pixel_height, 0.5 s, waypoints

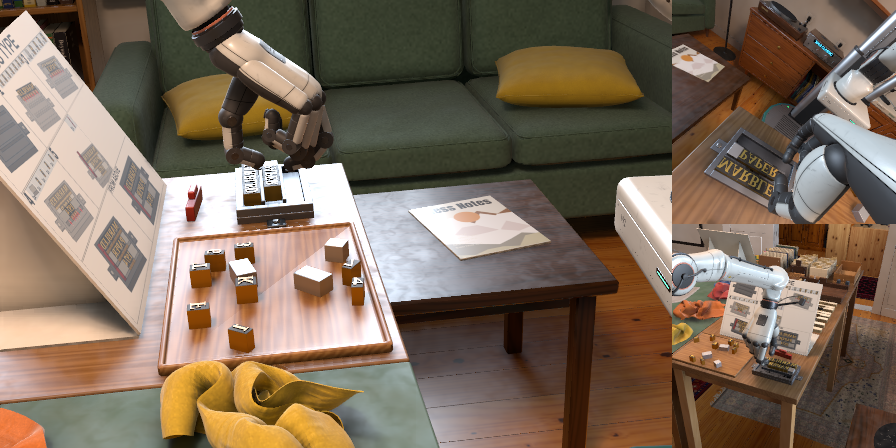R -104 422 1137, -15 99 0, 99 15 7, 11, tips 25 44 155, 25 89 157, 9 62 95, -13 60 83, -31 58 76. Camera 474, -2 40 91, 100 5 0

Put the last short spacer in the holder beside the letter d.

R319220049497541483499t499501500i500500500m499500510r499497511l501498508
